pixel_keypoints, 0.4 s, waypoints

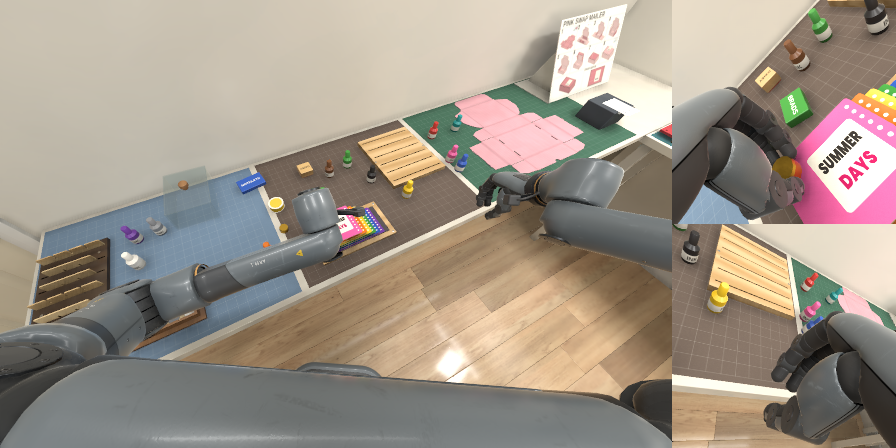R 366 -39 614, -1 56 83, -1 -83 56, 21, tips 17 28 123, 25 66 125, 6 66 124, -13 40 67. L -47 -14 682, -1 53 85, 22 83 -52, 18, tips 17 -30 123, 25 -64 124, 6 -65 124, -13 -40 62. Base. Head 4 56. Camera 640, 0 -56 -83

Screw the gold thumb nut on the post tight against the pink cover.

R678421500652487497645463503t500500500i500500500m500501500r500500499 L477448500479496506484486493t500490497i500505498m500506498r500499495 B500500500
